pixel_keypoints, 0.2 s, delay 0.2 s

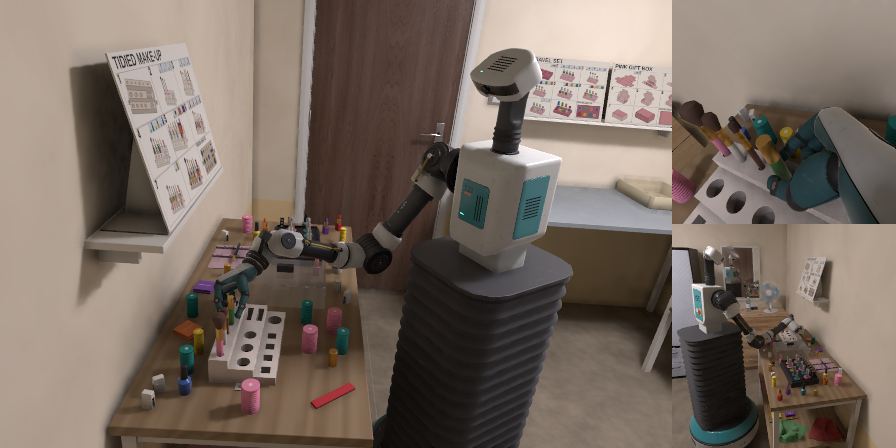R -255 217 1144, 12 86 -50, -97 1 -24, 9, tips 15 30 124, 15 63 125, 7 45 63, -10 43 56, -22 42 51. Base. Camera 751, 8 -92 -39

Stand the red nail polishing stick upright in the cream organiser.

R394562500402627501387629500t500497500i499503500m499499509r500498504l501497508 B500500500
